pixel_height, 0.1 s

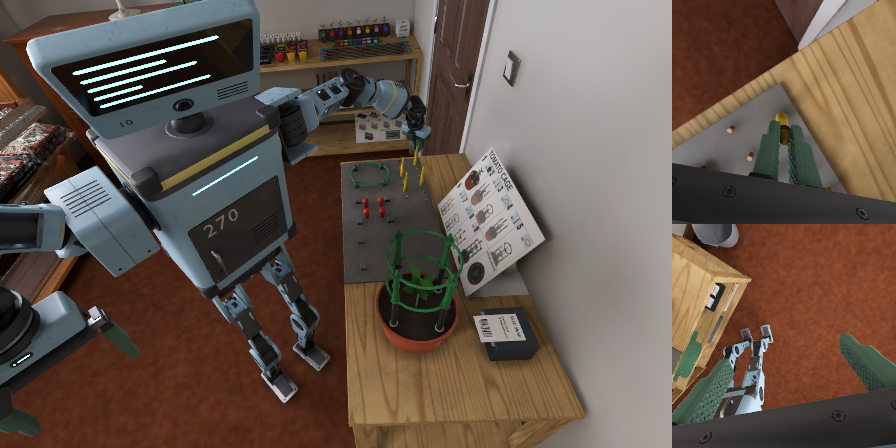R -348 414 153, 2 100 -2, -70 0 -72, 110. L 276 880 1274, 13 98 14, 72 0 -69, 10. Base. Camera 973, -6 72 69, 100 9 0

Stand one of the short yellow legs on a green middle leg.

R081383558 L416147093500500500490 B500500500
